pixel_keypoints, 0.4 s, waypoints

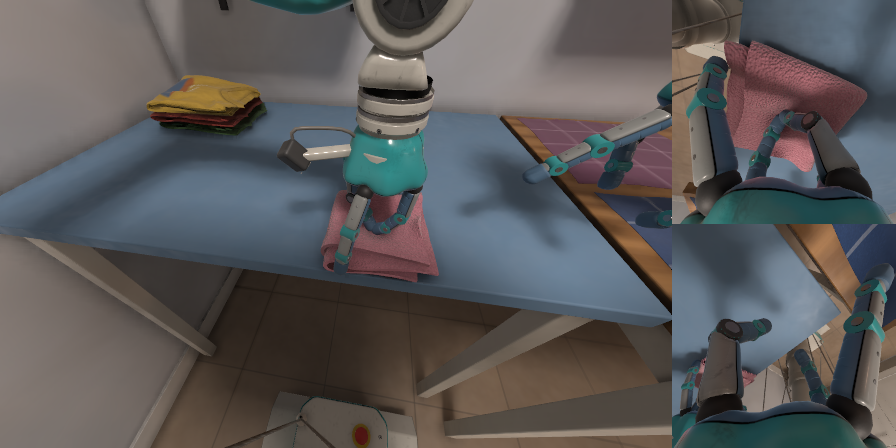R 290 -27 220, -1 69 72, -17 71 -68, 41, tips 0 -27 123, 92 0 112, 0 27 123, -96 0 108. L 48 1 288, 1 70 72, -83 -40 40, 0, tips 0 2 122, 76 0 122, 0 -5 123, -75 0 122. Base. Head 9 46. Camera 1030, 0 -70 -72

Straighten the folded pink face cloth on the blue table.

Rt500500500i504500496m500500500r500500500 L551373466t500478483i500500500m500532472r499500500 B500500500
